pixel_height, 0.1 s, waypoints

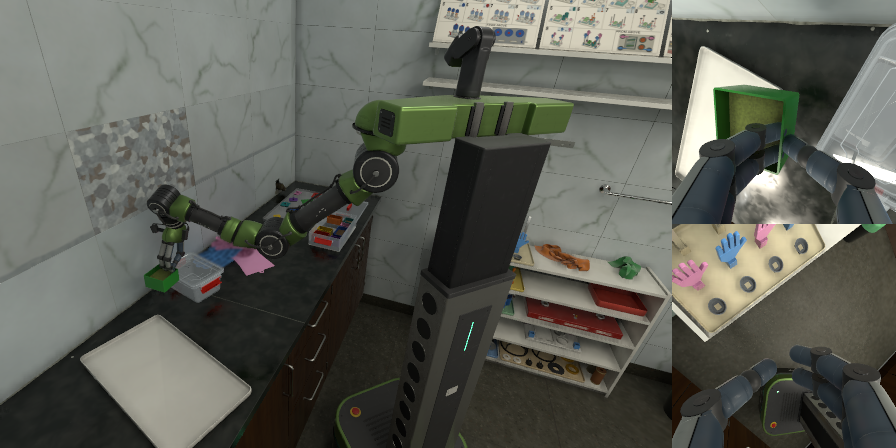R 719 677 1591, 31 94 -17, 60 -33 -73, 12, tips 0 -15 145, 12 14 147, -12 14 146. L -498 694 963, -14 94 -32, 25 35 90, 0, tips 0 6 144, 12 -6 146, -12 -6 146. Base. Camera 866, 3 46 89, 100 -6 0

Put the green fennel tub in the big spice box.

R474202190500500501501t500499501i500500500m500500500 L191244172499532497500t500476486i500523487m500523488 B500500500
